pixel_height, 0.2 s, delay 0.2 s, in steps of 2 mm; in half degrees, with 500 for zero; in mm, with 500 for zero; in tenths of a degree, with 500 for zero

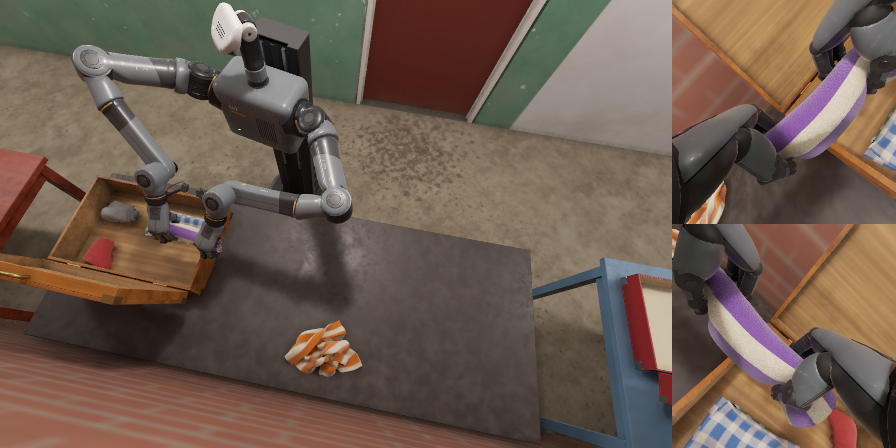R -535 1038 404, 0 100 0, -10 0 -99, 19, tips 17 28 123, 25 63 125, 6 63 124, -14 58 121. L -394 1035 355, 0 100 1, 52 0 86, 18, tips 17 -29 124, 25 -63 125, 6 -64 124, -14 -58 121. Base. Camera 1999, 2 92 39, 100 -3 0

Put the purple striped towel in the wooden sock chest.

R174231481500500500498t500501500i500500499m500500500r500499500 L212245482500500500498t499498499i500501500m500500500r500500500 B500500419
